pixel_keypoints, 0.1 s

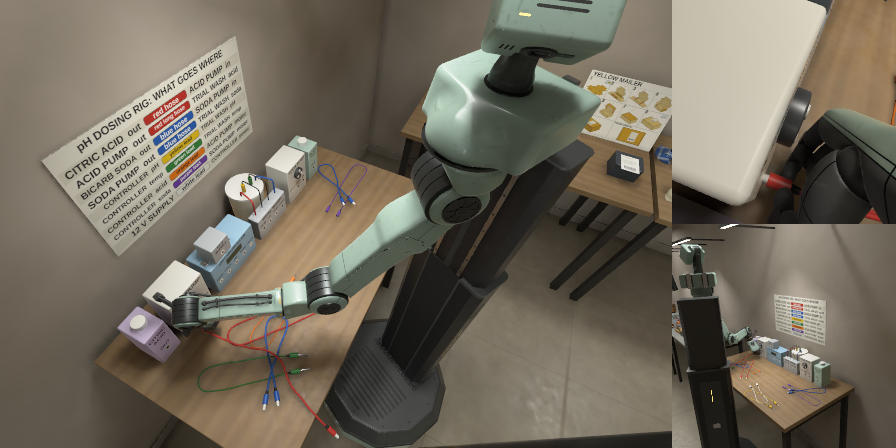R -433 320 1104, -48 70 54, 43 -34 83, 0, tips 22 42 128, 25 69 130, 8 54 77, -14 51 68. Base. Camera 1976, 3 -62 -78

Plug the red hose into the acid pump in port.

R368620499355652503357649496t504519490i504480488m500500499r500501500 B500500500
